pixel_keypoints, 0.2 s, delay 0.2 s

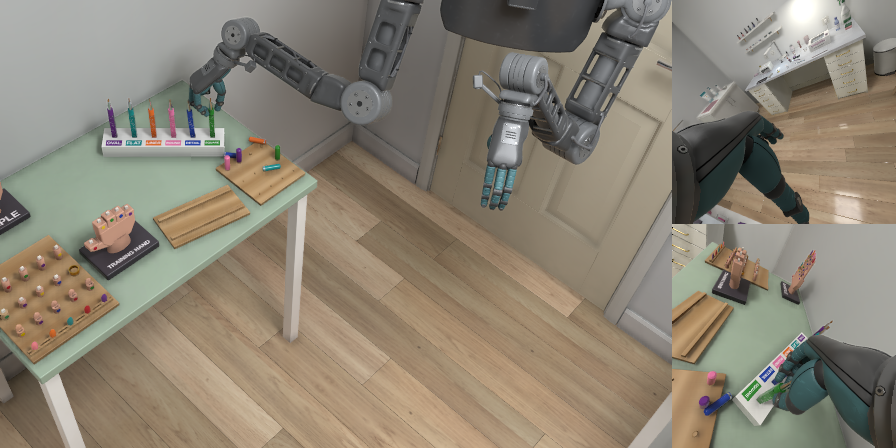R -316 -293 2075, 2 62 78, -94 27 -19, 15, tips 15 32 125, 24 62 125, 6 61 125, -10 41 66. L 307 -85 1635, -7 65 76, 19 -74 65, 96, tips 15 12 123, 21 -106 124, 4 -106 125, -13 -107 122. Base. Camera 2301, 7 -65 -76

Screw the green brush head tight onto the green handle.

R368272500380325499369328501t500505500i499497500m500497499r500500500 L665370500 B500500500
